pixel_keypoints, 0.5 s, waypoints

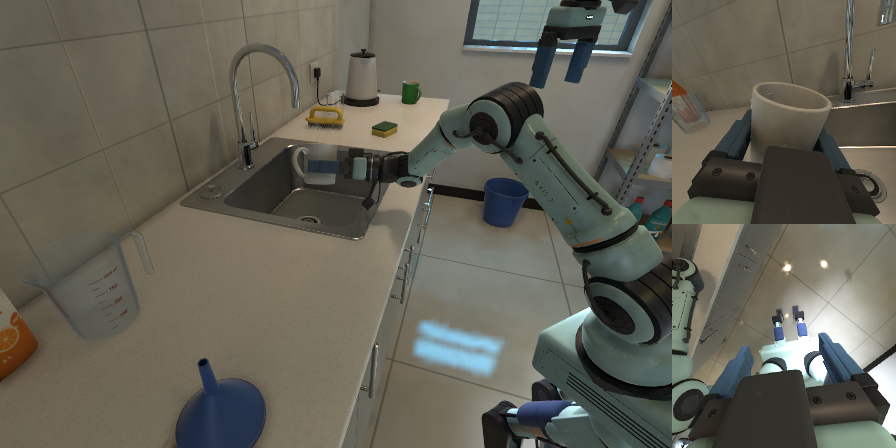R 440 -291 714, 0 83 55, 90 -24 36, 94. L -47 -143 875, -99 -7 11, 13 -18 98, 79. Camera 481, 0 -83 -55

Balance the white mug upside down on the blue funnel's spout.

R740178500 L528415500482425490478395509
